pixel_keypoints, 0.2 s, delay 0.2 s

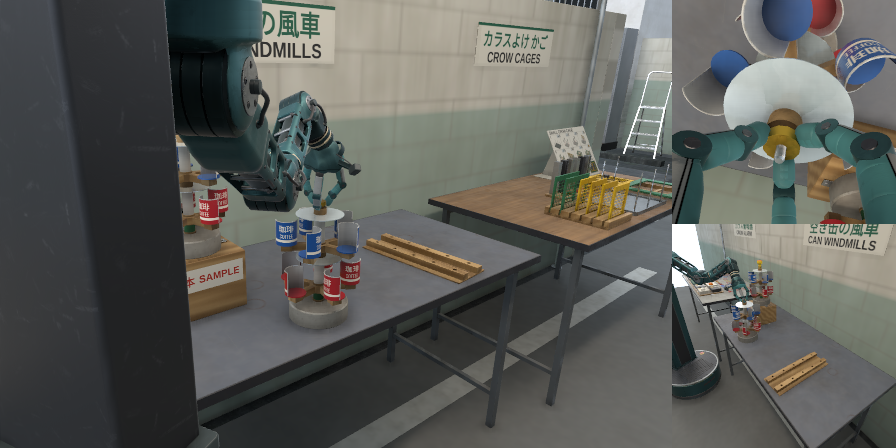R -41 -55 1202, -11 85 52, -93 10 -36, 22, tips 0 -21 152, 16 9 150, -15 9 151. Base. Camera 643, 2 -95 -32

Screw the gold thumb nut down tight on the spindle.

R486399499493465497473467502t500535478i464480470m536479467 B500500499
